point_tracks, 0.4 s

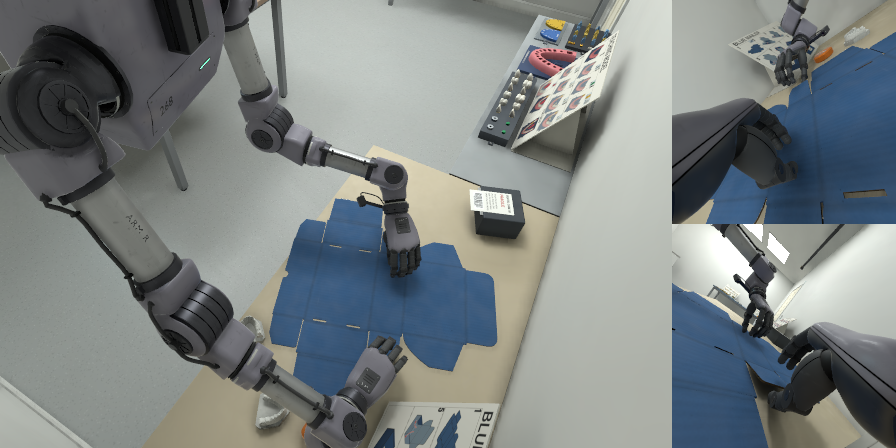R 94 289 936, 36 7 93, 47 -88 -12, 42, tips 15 19 124, 23 76 125, 5 76 125, -13 76 122, -34 77 109. L 146 109 1089, 2 82 58, -17 -57 81, 27, tips 15 -26 123, 22 -68 126, 5 -68 125, -13 -69 122, -33 -70 110. Base. Camera 944, 3 -61 -79
0: (361.6, 369.0, 0.824)
1: (371.2, 367.1, 0.939)
2: (384.8, 343.2, 0.932)
3: (0.015, 0.019, 0.124)
4: (0.023, 0.076, 0.125)
5: (0.005, 0.076, 0.125)
6: (-0.013, 0.076, 0.122)
7: (-0.034, 0.077, 0.109)
10: (395.4, 227.7, 1.020)
11: (389.9, 260.0, 1.108)
12: (394.9, 272.0, 1.070)
13: (0.015, -0.026, 0.123)
14: (0.022, -0.068, 0.126)
15: (0.005, -0.068, 0.125)
16: (-0.013, -0.069, 0.122)
17: (-0.033, -0.070, 0.110)
base: (0.000, 0.000, 0.000)

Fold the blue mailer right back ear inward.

0: (361.5, 362.9, 0.832)
1: (370.8, 362.0, 0.948)
2: (384.7, 337.7, 0.940)
3: (0.015, 0.018, 0.125)
6: (-0.014, 0.076, 0.122)
10: (393.1, 228.9, 1.032)
11: (386.7, 257.7, 1.130)
12: (394.1, 276.0, 1.072)
13: (0.008, -0.001, 0.124)
14: (0.022, -0.069, 0.126)
15: (0.005, -0.068, 0.126)
16: (-0.013, -0.070, 0.122)
17: (-0.033, -0.069, 0.110)
